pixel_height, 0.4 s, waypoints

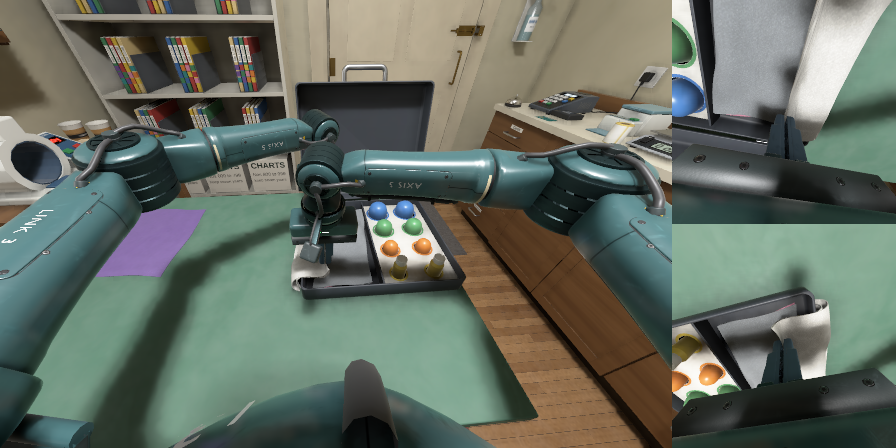R -22 352 312, -1 99 13, -100 0 -7, 2. L -34 353 489, -1 99 14, -100 0 -7, 2. Base. Head 6 40. Camera 418, 0 65 76, 100 0 0

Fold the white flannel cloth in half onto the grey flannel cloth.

R335260050499500500499 L330210049500501499499 B500500500
